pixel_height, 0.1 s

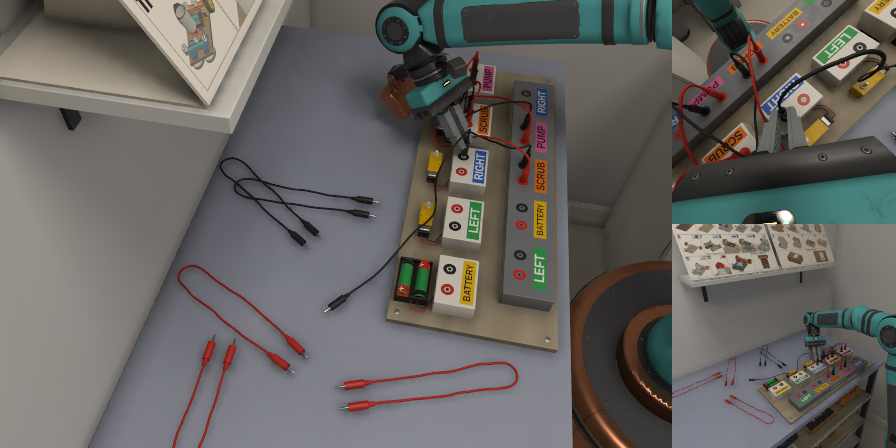R 225 777 812, 47 76 -45, -70 0 -72, 10. Camera 852, 0 78 63, 100 0 0

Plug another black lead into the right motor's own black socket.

R461144065501500501495
